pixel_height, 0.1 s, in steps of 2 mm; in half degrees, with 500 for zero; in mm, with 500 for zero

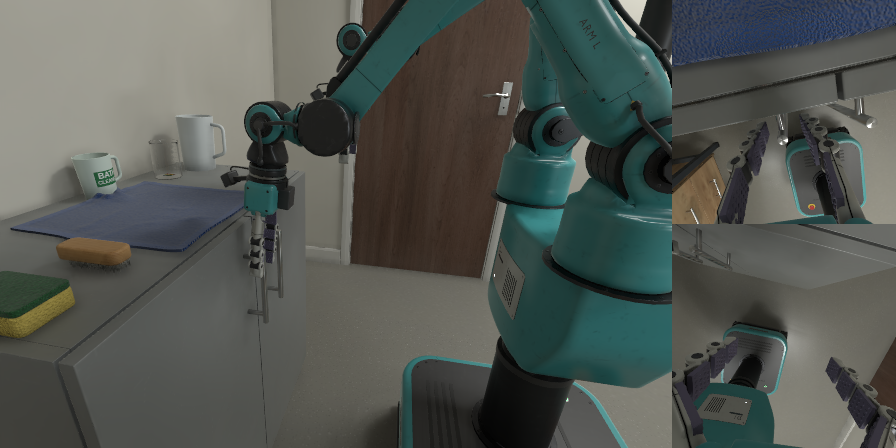R 35 166 847, 0 100 0, 19 0 98, 116. L -131 314 582, -10 99 2, 18 0 98, 46. Camera 1044, 1 37 93, 100 -3 0

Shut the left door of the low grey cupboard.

R347157439500500500500 L271251375500500500515
